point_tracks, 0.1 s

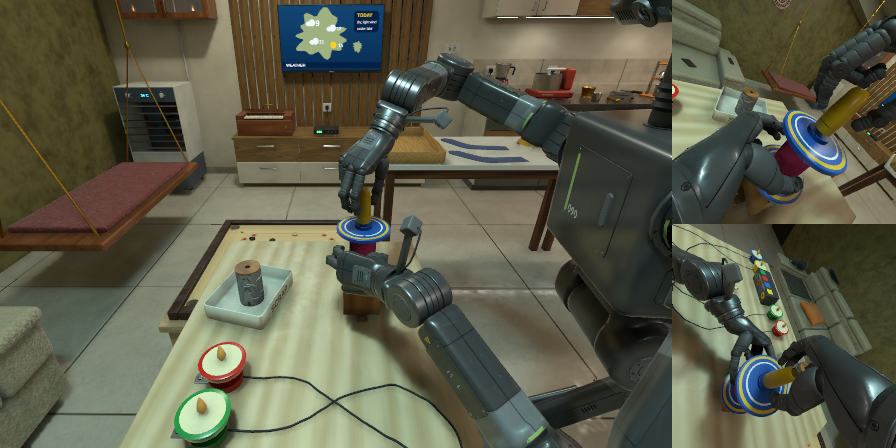R 56 -41 679, -5 86 51, -71 33 -62, 43, tips 15 18 124, 23 76 125, 7 76 126, -10 40 66, -21 39 59. L 52 64 708, 16 -10 98, 98 8 -16, 69, tips 15 -5 125, 24 -89 126, 6 -89 125, -11 -40 66, -21 -39 60. Base. Camera 537, 0 -88 -47
0: (369.2, 143.0, 0.618)
1: (373.4, 197.9, 0.698)
2: (352.4, 207.2, 0.659)
3: (0.015, 0.018, 0.124)
4: (0.023, 0.076, 0.125)
5: (0.007, 0.076, 0.126)
6: (-0.010, 0.040, 0.066)
7: (-0.021, 0.039, 0.059)
10: (353.7, 267.4, 0.591)
11: (381.9, 256.1, 0.701)
12: (338.8, 252.1, 0.715)
13: (0.015, -0.005, 0.125)
14: (0.024, -0.089, 0.126)
15: (0.006, -0.089, 0.125)
16: (-0.011, -0.040, 0.066)
17: (-0.021, -0.039, 0.060)
base: (0.000, 0.000, 0.000)

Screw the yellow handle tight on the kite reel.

0: (365.4, 141.7, 0.622)
1: (373.2, 197.6, 0.698)
2: (352.2, 206.9, 0.659)
7: (-0.021, 0.040, 0.060)
10: (354.8, 262.9, 0.606)
11: (382.3, 252.5, 0.717)
12: (339.9, 248.7, 0.731)
15: (0.007, -0.089, 0.125)
16: (-0.009, -0.040, 0.066)
17: (-0.020, -0.039, 0.060)
